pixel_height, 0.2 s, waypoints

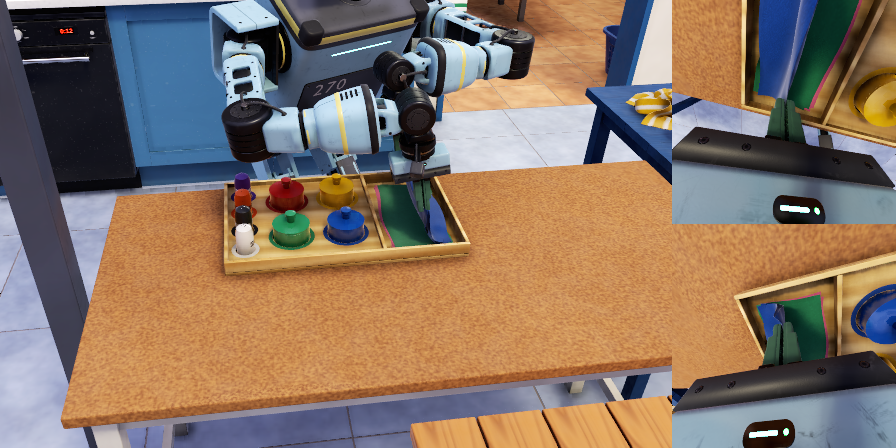R 177 732 1135, 15 99 1, -98 15 -11, 2. L 153 733 1333, 15 99 1, -98 15 -10, 2. Base. Camera 838, 0 57 82, 100 0 0

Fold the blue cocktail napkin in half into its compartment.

R417208095500500497501 L397161094500500497501 B500500500
